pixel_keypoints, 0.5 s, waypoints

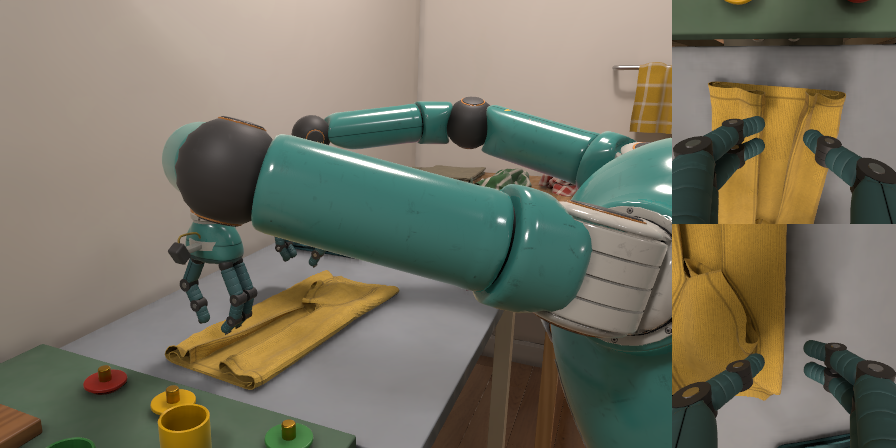R -67 61 1127, -10 94 32, -87 -23 43, 36, tips 0 -27 145, 12 26 146, -12 26 146. L -173 136 850, 0 97 24, -87 -12 48, 36, tips 0 27 145, 12 -26 147, -12 -26 146. Base. Camera 425, -1 -97 -26

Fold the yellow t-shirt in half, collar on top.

R471448501478542501454531501t500500500i500500500m500500500 L379504503368616504399627501t500500500i500500500m500500500 B500500500
